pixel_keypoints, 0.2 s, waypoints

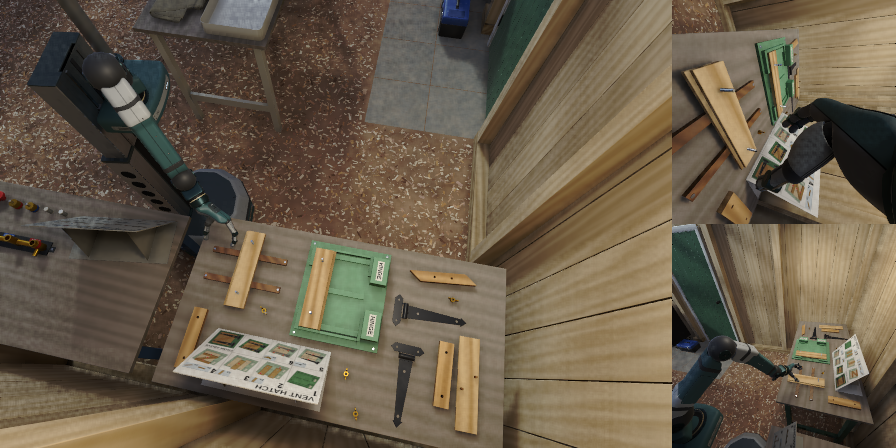R -406 54 1259, -11 91 40, 98 16 -11, 86, tips 15 -3 124, 21 97 125, 4 98 125. Base. Camera 2198, -1 -38 -92

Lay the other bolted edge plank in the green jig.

R403518552389557550418566550i500501500m500500500 B500500500
